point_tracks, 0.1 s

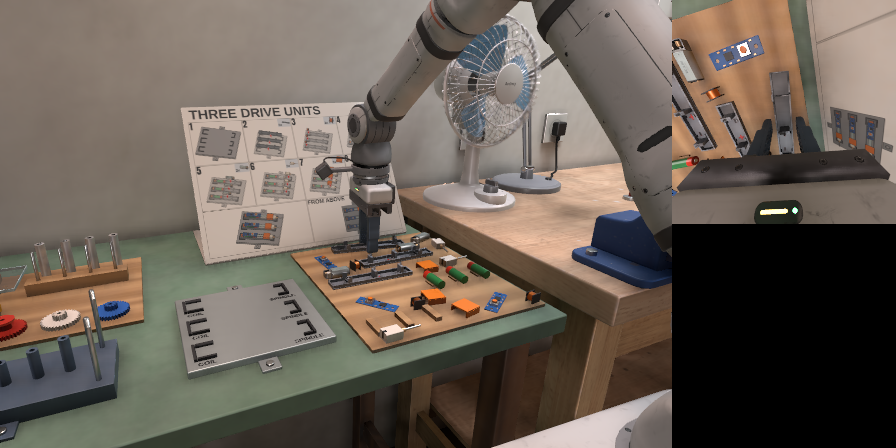R 63 35 848, 0 94 33, -26 -32 91, 33. Camera 1172, 0 -94 -33
0: (369.0, 180.5, 0.808)
1: (372.1, 246.2, 0.823)
2: (363.0, 236.3, 0.872)

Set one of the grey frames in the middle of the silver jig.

0: (369.0, 180.6, 0.808)
1: (369.2, 243.2, 0.839)
2: (365.7, 239.4, 0.857)
